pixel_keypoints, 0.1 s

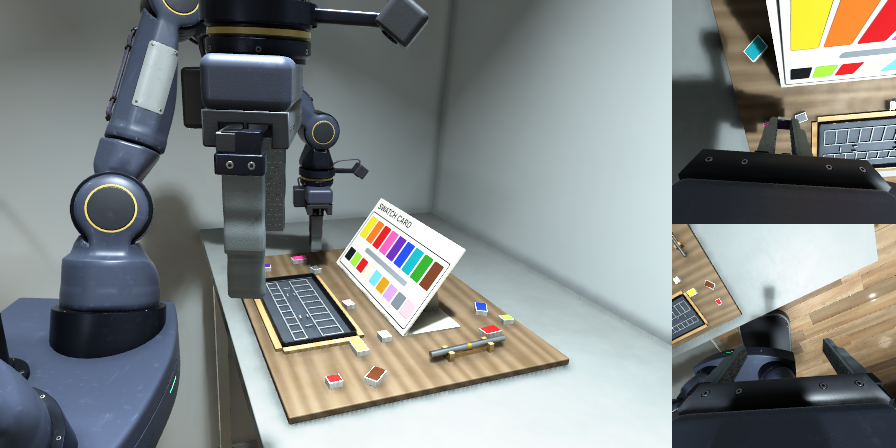R -52 12 338, -4 95 31, 1 31 -95, 110. L -42 36 984, -4 95 31, 16 31 -94, 18. Base. Camera 406, 4 -95 -31

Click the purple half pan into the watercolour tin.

R423251499 L476445445476539455473533439 B500500500
